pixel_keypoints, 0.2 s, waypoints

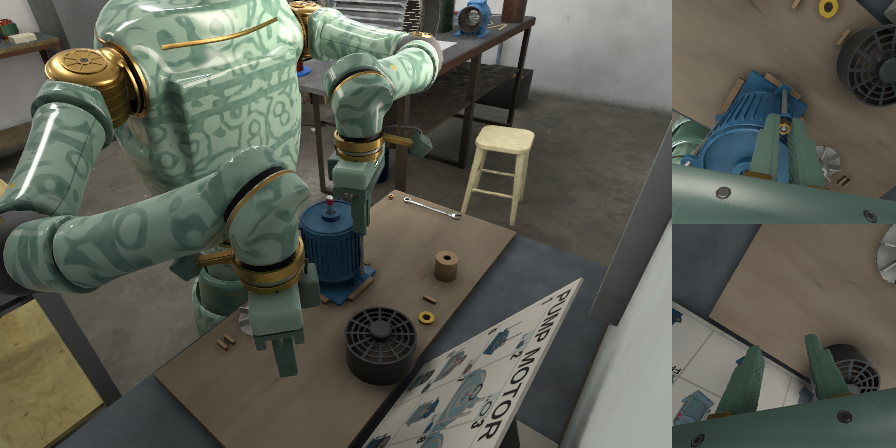R -58 146 492, 5 81 59, -17 -58 80, 39. L 40 -3 667, 5 81 59, -32 57 -75, 10. Base. Camera 553, -5 -81 -58

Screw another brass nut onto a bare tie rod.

R435570500 L522393502519500508529490495 B500500500
